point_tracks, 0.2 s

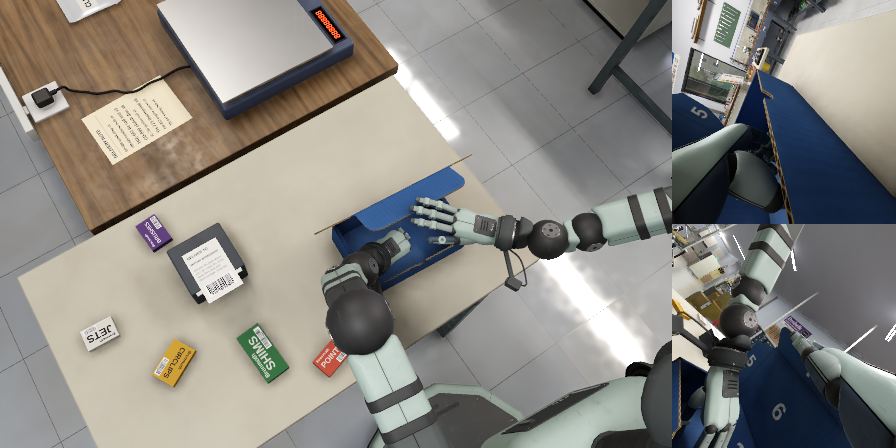R 183 17 1117, -67 7 74, -70 -37 -61, 28, tips 46 87 63, 22 120 81, 4 135 77, -14 126 73. L 115 61 1265, -7 11 99, -82 57 -12, 30, tips 10 -18 105, 18 -61 106, 4 -60 105, -10 -61 102. Base. Camera 1210, 3 -37 -93
0: (488.0, 227.7, 1.029)
1: (440.4, 236.6, 1.132)
2: (424.9, 227.4, 1.103)
3: (0.046, 0.087, 0.063)
4: (0.022, 0.120, 0.081)
5: (0.004, 0.135, 0.077)
6: (-0.014, 0.126, 0.073)
10: (399.5, 247.6, 1.146)
11: (379.9, 258.5, 1.262)
12: (398.8, 245.0, 1.268)
13: (0.010, -0.018, 0.105)
14: (0.018, -0.061, 0.106)
15: (0.004, -0.060, 0.105)
16: (-0.010, -0.061, 0.102)
base: (0.000, 0.000, 0.000)

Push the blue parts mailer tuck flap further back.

0: (481.7, 230.4, 1.051)
1: (438.9, 243.6, 1.155)
2: (423.4, 234.8, 1.132)
3: (0.047, 0.087, 0.063)
4: (0.023, 0.120, 0.081)
5: (0.004, 0.128, 0.086)
6: (-0.016, 0.118, 0.082)
10: (396.3, 250.2, 1.163)
11: (377.9, 261.8, 1.279)
12: (397.5, 247.8, 1.285)
13: (0.020, -0.016, 0.106)
15: (0.004, -0.061, 0.105)
16: (-0.010, -0.060, 0.102)
